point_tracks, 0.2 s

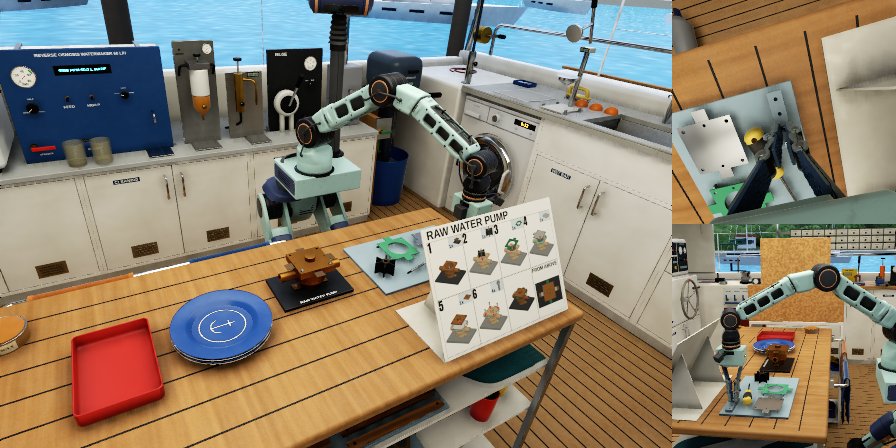R 373 85 1291, -4 87 50, 48 45 -75, 8. Base. Camera 745, 5 -86 -50
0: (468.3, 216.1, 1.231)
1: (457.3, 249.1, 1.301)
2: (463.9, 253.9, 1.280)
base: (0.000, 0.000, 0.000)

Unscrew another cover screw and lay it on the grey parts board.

0: (468.7, 216.4, 1.232)
1: (456.2, 248.4, 1.306)
2: (465.0, 255.0, 1.277)
